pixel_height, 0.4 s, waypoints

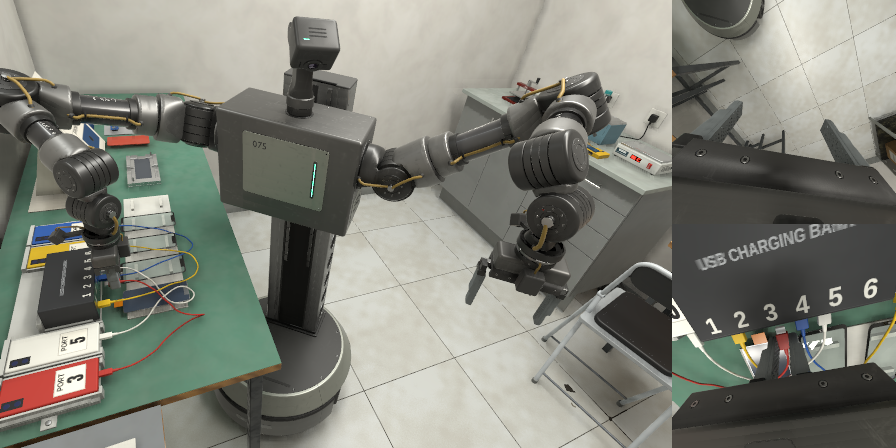R -420 715 645, -1 100 0, -41 -1 91, 15. L 371 492 467, 0 100 0, 96 0 -27, 110. Base. Camera 765, 8 60 80, 99 -14 0

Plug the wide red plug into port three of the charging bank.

R113281046500500500485 L503305274 B500500500
